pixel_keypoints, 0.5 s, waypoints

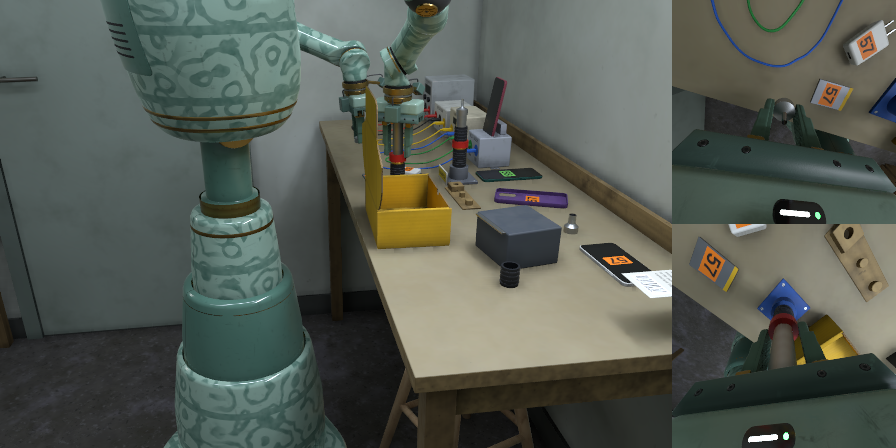R 145 -173 1446, 3 92 39, 90 15 -41, 39. L 64 -237 1665, 9 91 40, 23 38 -90, 28. Base. Camera 1346, -3 -92 -39

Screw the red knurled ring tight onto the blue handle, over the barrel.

R562315502561386511561396495 L519304501525372503521367498 B500500500
